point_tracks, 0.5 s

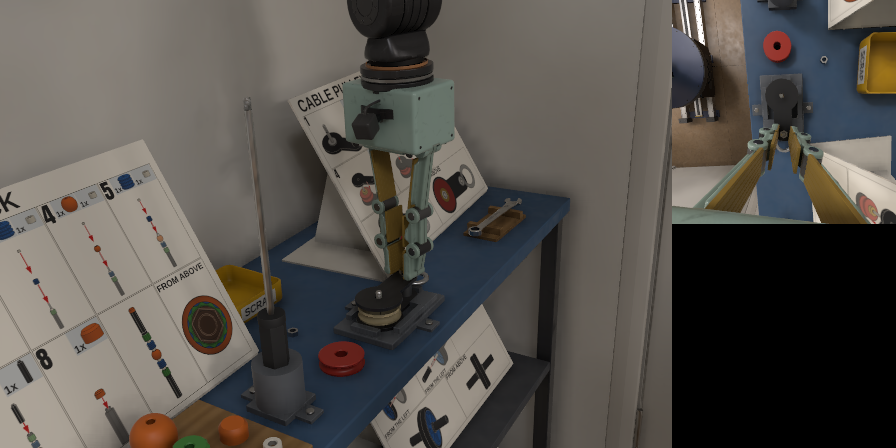R 92 45 992, 7 92 38, -71 -22 67, 20. Camera 495, -7 -92 -38
0: (399.7, 172.5, 0.946)
1: (414.5, 260.2, 0.979)
2: (391.7, 252.8, 1.005)

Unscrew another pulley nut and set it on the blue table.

0: (399.7, 172.5, 0.947)
1: (403.6, 262.9, 0.973)
2: (402.0, 250.4, 1.011)
